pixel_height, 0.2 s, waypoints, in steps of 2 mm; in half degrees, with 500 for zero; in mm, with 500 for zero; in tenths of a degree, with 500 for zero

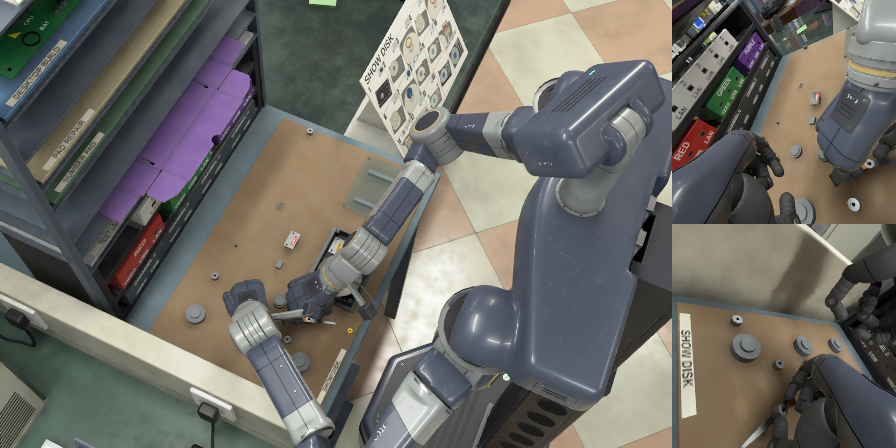R -17 1465 584, 0 100 0, -94 0 -34, 11, tips 17 29 107, 17 66 108, 6 43 75, -10 40 66, -22 39 60. L -113 1376 556, 1 100 0, 26 -1 -97, 10, tips 17 -29 106, 18 -65 107, 6 -43 74, -10 -40 66, -21 -39 60. Base. Camera 2359, 2 88 48, 100 -3 0

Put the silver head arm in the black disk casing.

R307318447500500500497t500504500i500496500m500500500r499500500l501500499 L257314492t500500500i500500500m500500500r500500500l501500499 B500500500
